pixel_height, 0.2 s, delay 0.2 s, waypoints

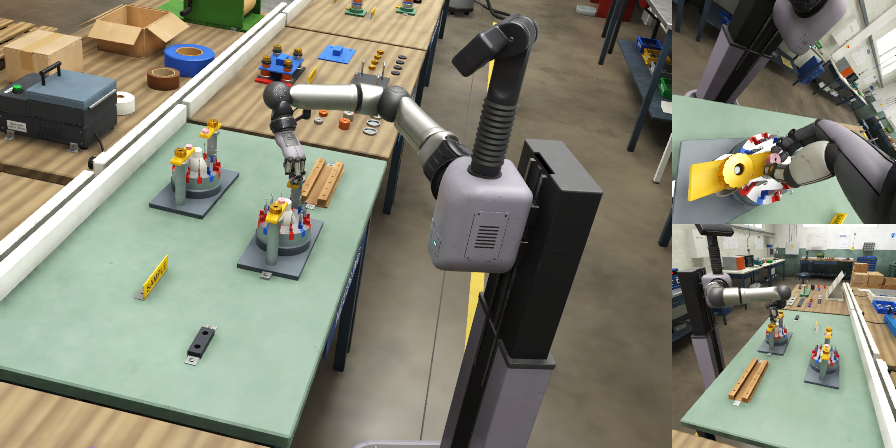R -10 835 1606, 0 100 2, 47 2 -88, 12, tips 14 25 105, 20 50 106, 6 50 106, -8 36 48. Base. Camera 1000, 6 51 86, 99 -11 0

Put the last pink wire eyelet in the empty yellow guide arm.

R292178164499500500510t500494500i500508499m500507499r500500501 B500500500
